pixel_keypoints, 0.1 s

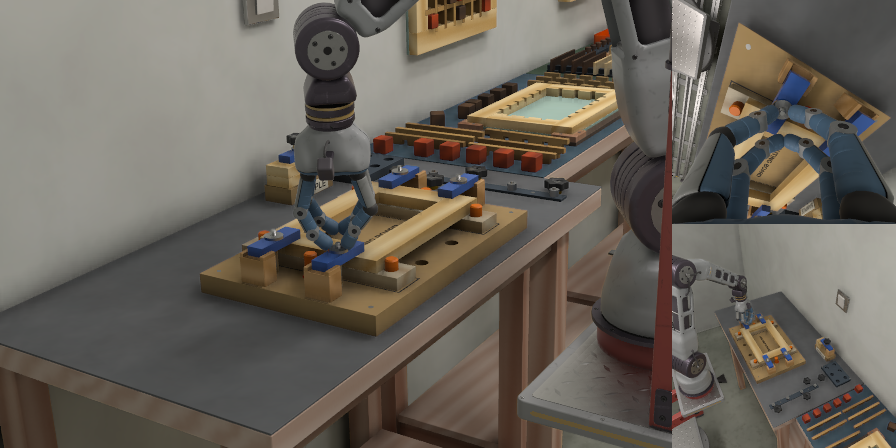R 2 10 1338, 5 89 45, -100 2 8, 10, tips 19 -13 146, 18 13 146, -18 6 144, -18 -6 144. Base. Camera 531, -5 -94 -34

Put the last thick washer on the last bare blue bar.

R495381500521510499480511501t500486500i500514500m500519503r500481503 B500500500
